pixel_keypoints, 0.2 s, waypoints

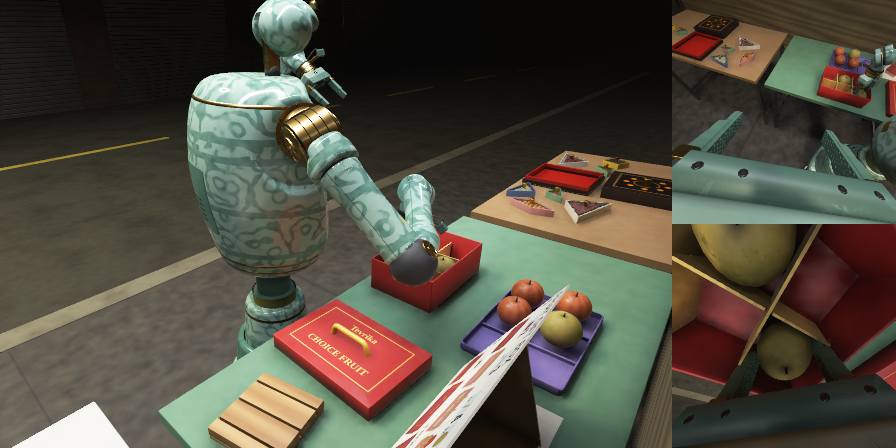R 163 111 1136, -17 90 40, 5 41 -91, 73. L -6 -436 1492, 71 70 -3, -50 48 -72, 110. Base. Camera 637, -1 -91 -41

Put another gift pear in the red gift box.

R569502501557550498563575505 L473277500 B500500500
